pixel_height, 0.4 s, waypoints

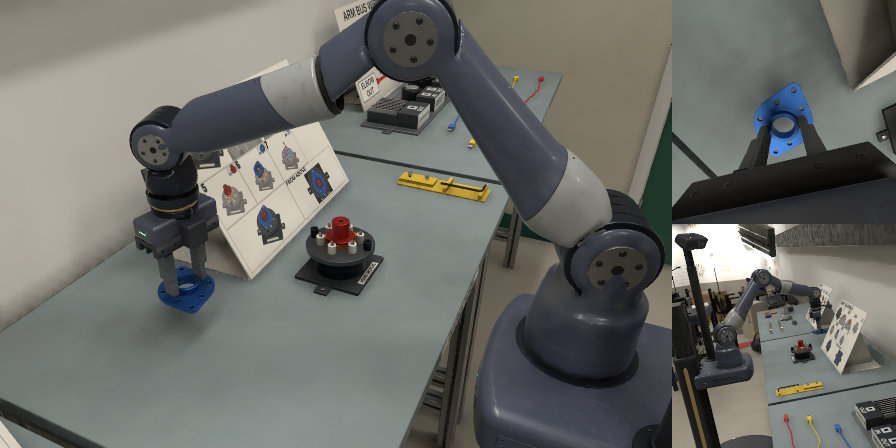R -223 502 689, -1 100 1, 60 0 80, 41. Base. Camera 584, 0 51 86, 100 0 0

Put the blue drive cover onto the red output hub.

R273230134502452503491
